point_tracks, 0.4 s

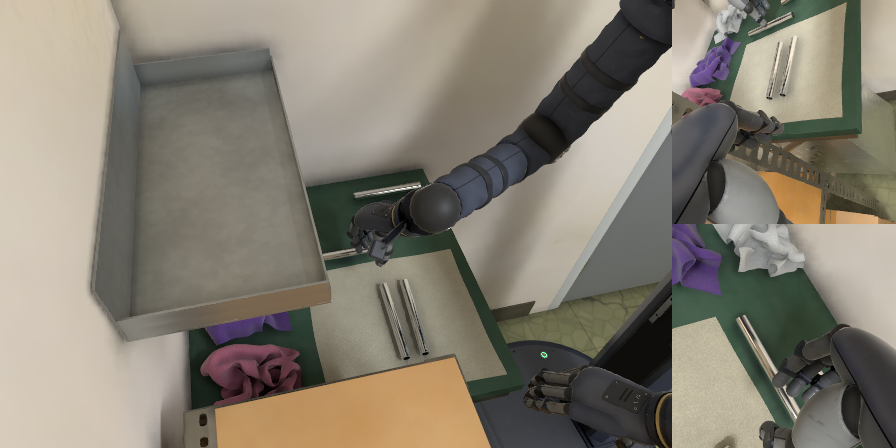R 63 53 926, 1 64 77, -69 -55 47, 30, tips 15 24 124, 21 70 125, 4 70 125, -13 70 122, -28 72 109. L 323 254 667, 0 65 76, 69 55 -47, 96, tips 15 12 123, 21 -106 124, 4 -106 125, -13 -107 122, -28 -104 102. Camera 818, -1 -64 -76
0: (372.3, 208.2, 0.835)
1: (379.4, 259.9, 0.915)
2: (359.5, 244.1, 0.938)
3: (0.015, 0.024, 0.124)
4: (0.021, 0.070, 0.125)
5: (0.004, 0.070, 0.125)
6: (-0.013, 0.070, 0.122)
7: (-0.028, 0.072, 0.109)
10: (619.2, 378.1, 0.575)
11: (622.4, 449.4, 0.639)
12: (541.5, 384.8, 0.694)
13: (0.015, 0.012, 0.123)
14: (0.021, -0.106, 0.124)
15: (0.004, -0.106, 0.125)
16: (-0.013, -0.107, 0.122)
17: (-0.028, -0.104, 0.102)

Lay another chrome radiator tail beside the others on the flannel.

0: (361.1, 201.1, 0.848)
1: (367.2, 254.6, 0.925)
2: (351.6, 235.8, 0.954)
3: (0.015, 0.023, 0.124)
4: (0.021, 0.071, 0.125)
6: (-0.013, 0.071, 0.122)
7: (-0.028, 0.073, 0.109)
10: (619.4, 378.0, 0.575)
11: (622.6, 449.3, 0.639)
12: (541.7, 384.7, 0.694)
